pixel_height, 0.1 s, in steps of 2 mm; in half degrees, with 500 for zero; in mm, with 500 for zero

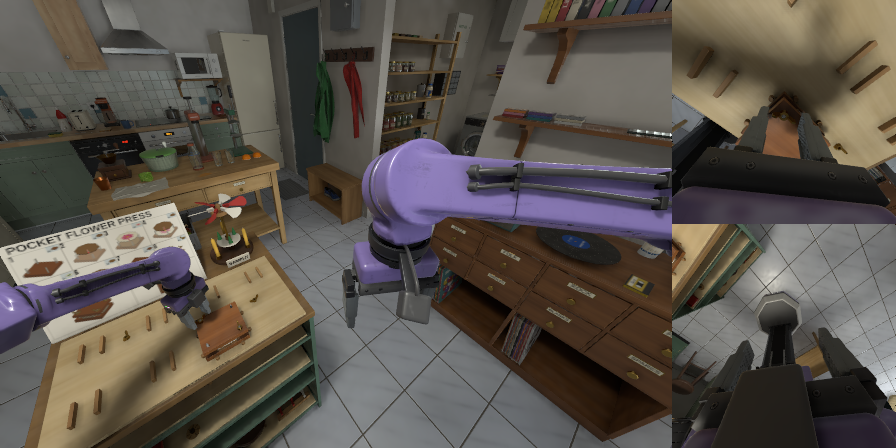R 73 310 214, 0 100 0, 99 0 14, 94. L -395 597 395, 0 100 0, 31 0 95, 42. Camera 1536, 0 57 82, 100 0 0

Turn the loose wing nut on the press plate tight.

R383310613500500500500 L197316470500420500500
